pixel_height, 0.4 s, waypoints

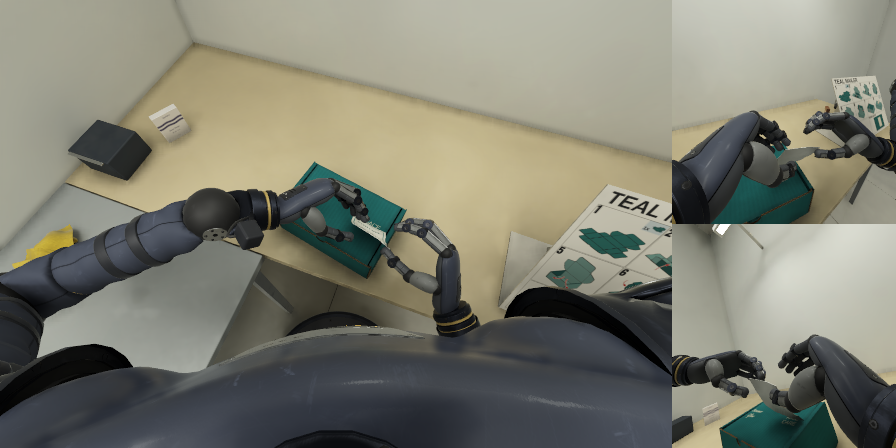R 100 435 172, -77 13 63, 40 -67 63, 34, tips 15 21 125, 21 70 126, 4 70 125, -13 70 122, -28 72 110. L 31 432 199, 70 68 -23, -57 33 -75, 24, tips 15 -27 124, 21 -67 126, 4 -66 125, -12 -67 122, -27 -70 109. Base. Head -7 65. Camera 615, 0 91 42, 100 0 0

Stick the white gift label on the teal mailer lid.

R395240180500500500499t500500500i500500500m500500500r500500500l500500500 L357227177500500500499t500500500i500500500m500500500r500500500l500500500
